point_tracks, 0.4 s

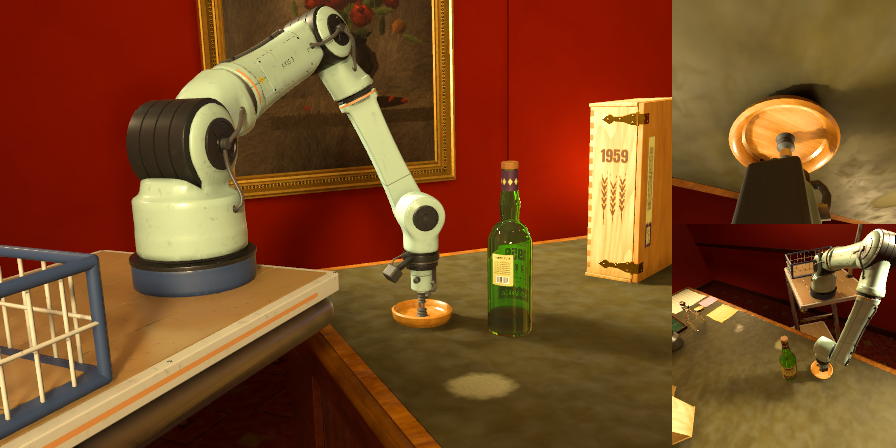R 166 177 1302, 4 98 19, 88 5 -47, 40. Camera 441, -5 -98 -19
0: (420.0, 254.3, 1.279)
1: (406.7, 313.1, 1.316)
2: (436.0, 316.7, 1.287)

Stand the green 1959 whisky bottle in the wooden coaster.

0: (413.0, 225.8, 1.274)
1: (406.5, 287.4, 1.306)
2: (435.7, 287.1, 1.276)
